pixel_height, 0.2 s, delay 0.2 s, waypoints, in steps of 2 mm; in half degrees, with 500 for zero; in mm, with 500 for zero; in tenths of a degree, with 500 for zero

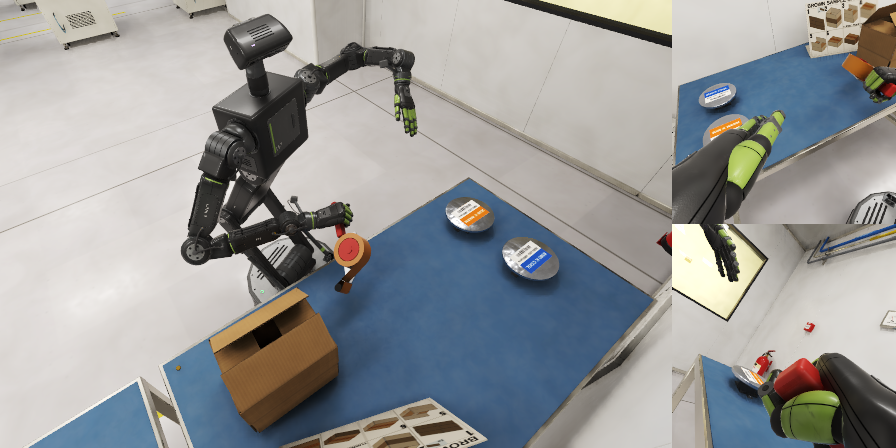R 22 902 827, 68 70 24, 70 -71 10, 0, tips 47 68 93, 19 31 82, 6 31 77, -8 26 76, -18 27 83. L 182 741 1165, -43 89 -14, -48 -9 87, 29, tips 56 -104 74, 27 -144 97, 4 -153 102, -18 -144 98, -39 -120 89. Base. Camera 1851, -2 75 66, 100 3 0

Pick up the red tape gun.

R362205520517524481500t500509491i500502494m500501497r499500496l502500500 L390122555500500500499t500500500i500500500m500501500r500499500l499497496 B500500500
